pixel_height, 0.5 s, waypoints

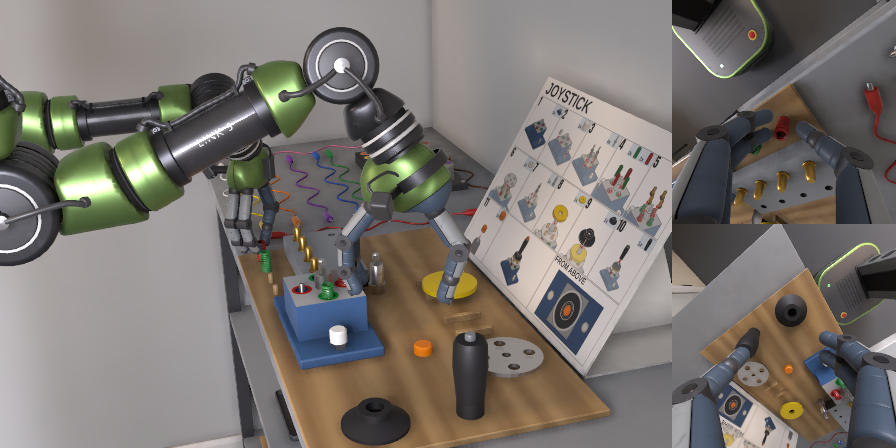R 45 420 867, -7 100 2, -96 -7 29, 76, tips 0 -47 146, 12 46 147, -12 46 147. L -156 558 1334, 2 99 -11, 46 9 88, 25, tips 0 21 145, 12 -20 147, -12 -21 146. Base. Camera 601, -2 37 93, 100 6 0

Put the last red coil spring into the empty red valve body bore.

R400282181500500500501t500500500i500500500m500500500 L256239042500500500489t500495500i500506500m500505500 B500500500
